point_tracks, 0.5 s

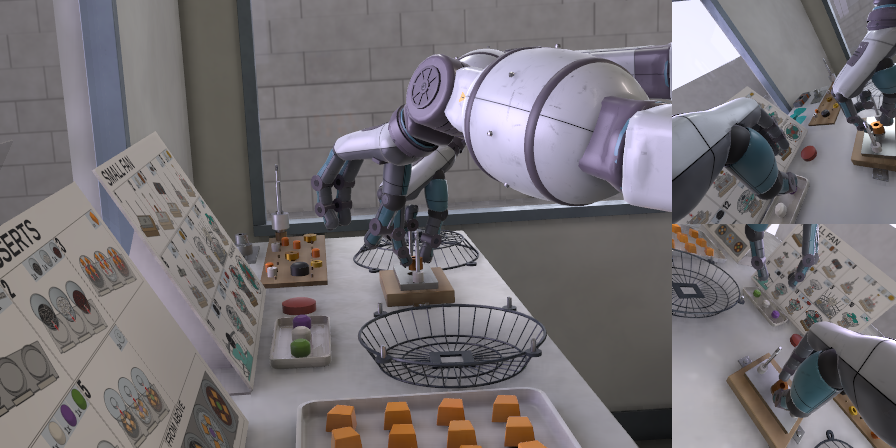R 119 44 1375, 4 98 19, -89 12 -44, 5, tips 22 39 153, 24 74 155, 9 54 83. L 27 0 1190, -19 88 43, 68 44 -59, 40, tips 22 -28 153, 30 -88 154, 6 -88 154. Base. Camera 386, -5 -98 -20
0: (411.3, 173.4, 1.352)
1: (420.1, 250.5, 1.380)
2: (405.9, 252.7, 1.369)
3: (0.022, 0.039, 0.153)
4: (0.024, 0.074, 0.155)
5: (0.009, 0.054, 0.083)
10: (374.8, 138.9, 1.138)
11: (371.7, 233.1, 1.172)
12: (340.2, 213.1, 1.208)
13: (0.022, -0.028, 0.153)
14: (0.030, -0.088, 0.154)
15: (0.006, -0.088, 0.154)
base: (0.000, 0.000, 0.000)

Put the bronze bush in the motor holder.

0: (411.4, 175.5, 1.352)
1: (418.4, 252.8, 1.380)
2: (407.3, 254.5, 1.371)
3: (0.022, 0.041, 0.152)
4: (0.024, 0.072, 0.154)
5: (0.009, 0.055, 0.085)
10: (374.9, 139.2, 1.138)
11: (371.8, 233.3, 1.173)
12: (340.5, 213.4, 1.208)
